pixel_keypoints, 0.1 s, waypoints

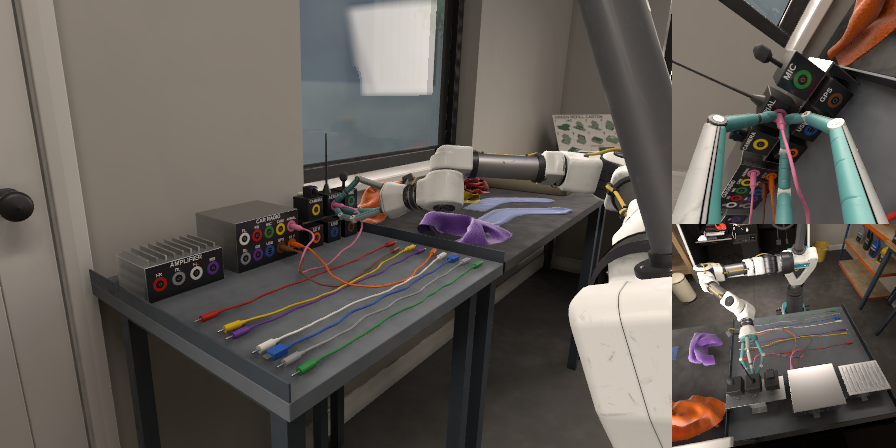R 11 -41 1166, -76 9 64, 21 97 11, 10, tips 0 -19 198, 7 4 198, -7 5 199. Base. Camera 357, 0 -97 -26

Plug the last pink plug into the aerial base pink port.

R543461498503464498505477498t500500500i500500500m500500500 B500500500
